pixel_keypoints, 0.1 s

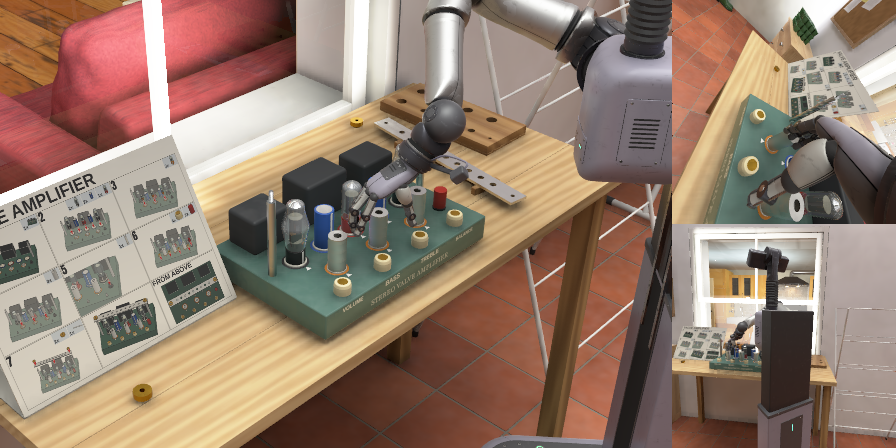R 81 3 1723, -2 84 54, -96 14 -25, 81, tips 12 -10 103, 18 89 104, 4 89 106, -10 80 104. Base. Camera 1080, 2 -84 -54

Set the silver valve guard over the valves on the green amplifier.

R551408500575495500519507500t500499500i500500500m500501500r500509498 B500500500
